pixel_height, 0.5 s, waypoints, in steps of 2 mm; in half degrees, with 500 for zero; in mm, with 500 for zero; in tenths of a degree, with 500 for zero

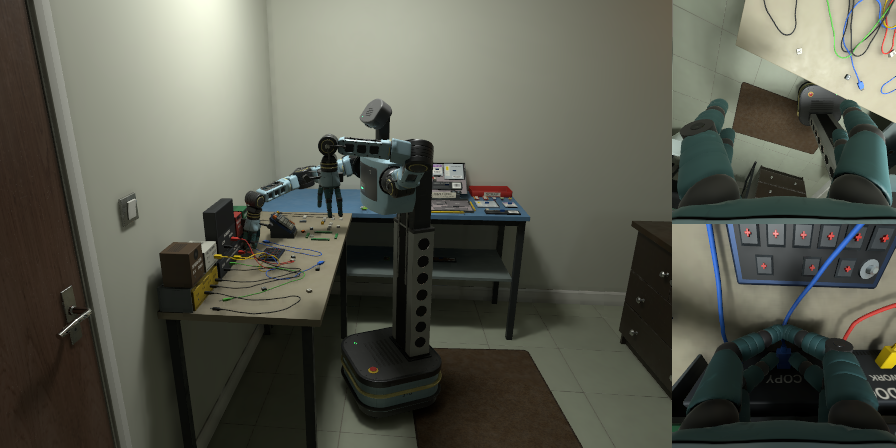R -396 765 2013, -16 99 2, -13 0 -99, 0, tips 19 -5 127, 19 4 127, -19 13 131, -19 -13 131. L -29 468 1586, 0 100 0, -30 0 95, 112, tips 19 66 131, 19 -66 131, -19 -66 131, -19 66 131. Base. Camera 1600, 0 31 95, 100 1 0

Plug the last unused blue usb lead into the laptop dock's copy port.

R251245418500500499524t500487504i500518505m500507501r500495500 L328208566500500500500 B501500500
